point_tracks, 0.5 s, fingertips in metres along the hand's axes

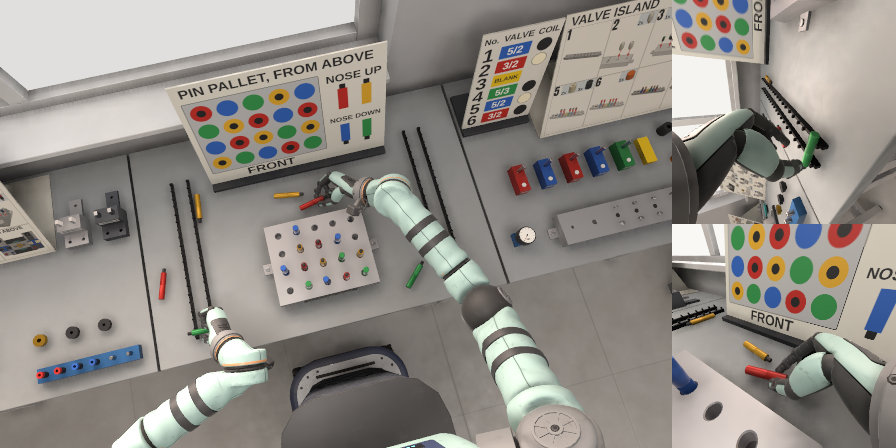R -38 -59 1120, -62 47 63, -41 -88 26, 2, tips 13 28 104, 14 49 105, 5 37 59. L -278 219 1016, -61 32 73, 20 95 -25, 14, tips 13 -21 104, 13 -58 105, 6 -37 62. Base. Camera 1088, 0 -26 -97
0: (351.5, 169.6, 1.045)
1: (320.3, 201.8, 1.117)
2: (316.5, 193.6, 1.123)
3 thumb: (0.013, 0.028, 0.104)
4 index: (0.014, 0.049, 0.105)
5 middle: (0.005, 0.037, 0.059)
10: (228.7, 316.7, 0.929)
11: (204.3, 335.3, 1.012)
12: (202.1, 319.1, 1.021)
13 thumb: (0.013, -0.021, 0.104)
14 index: (0.013, -0.058, 0.105)
15 middle: (0.006, -0.037, 0.062)
base: (0.000, 0.000, 0.000)

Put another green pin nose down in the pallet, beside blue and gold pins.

0: (326.9, 148.3, 0.965)
1: (326.8, 185.3, 1.065)
2: (319.5, 180.7, 1.070)
3 thumb: (0.014, 0.034, 0.103)
4 index: (0.014, 0.044, 0.104)
5 middle: (0.005, 0.037, 0.056)
10: (228.7, 316.7, 0.929)
11: (204.3, 335.5, 1.012)
12: (202.1, 319.0, 1.021)
